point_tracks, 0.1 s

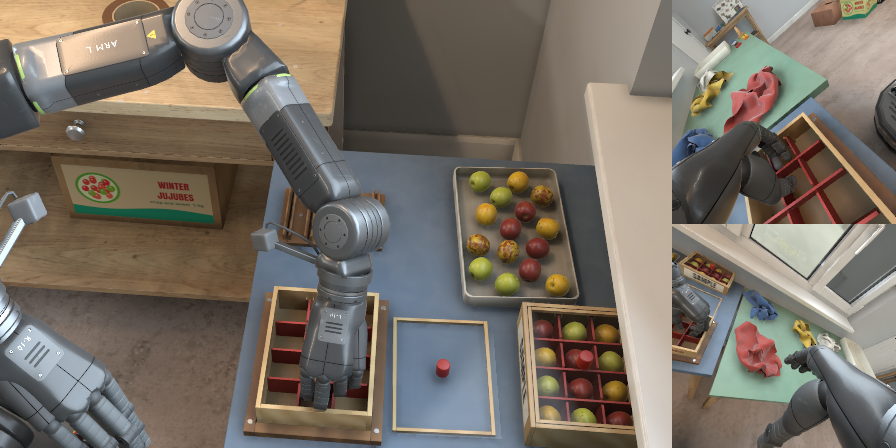R -238 184 854, -1 66 75, 89 34 -29, 96, tips 15 -12 123, 21 106 124, 4 106 125, -13 107 122, -28 104 102. L -22 200 1148, -4 60 80, 17 -79 59, 16, tips 14 -29 124, 21 -64 126, 5 -56 118, -10 -40 66, -21 -39 60. Camera 1034, 0 -66 -76
0: (56.0, 346.6, 0.764)
1: (36.2, 392.3, 0.871)
2: (135.6, 441.5, 0.838)
3: (0.015, -0.012, 0.123)
4: (0.021, 0.106, 0.124)
5: (0.004, 0.106, 0.125)
6: (-0.013, 0.107, 0.122)
7: (-0.028, 0.104, 0.102)
10: (320.2, 332.8, 1.052)
11: (320.0, 367.1, 1.159)
12: (314.9, 392.6, 1.137)
13: (0.014, -0.029, 0.124)
14: (0.021, -0.064, 0.126)
15: (0.005, -0.056, 0.118)
16: (-0.010, -0.040, 0.066)
17: (-0.021, -0.039, 0.060)

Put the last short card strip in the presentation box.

0: (55.9, 346.9, 0.764)
1: (36.2, 392.5, 0.871)
2: (135.6, 441.7, 0.837)
10: (320.2, 330.5, 1.046)
11: (320.2, 364.6, 1.153)
12: (314.8, 390.9, 1.131)
14: (0.021, -0.065, 0.126)
15: (0.005, -0.059, 0.118)
16: (-0.010, -0.041, 0.066)
17: (-0.021, -0.040, 0.060)
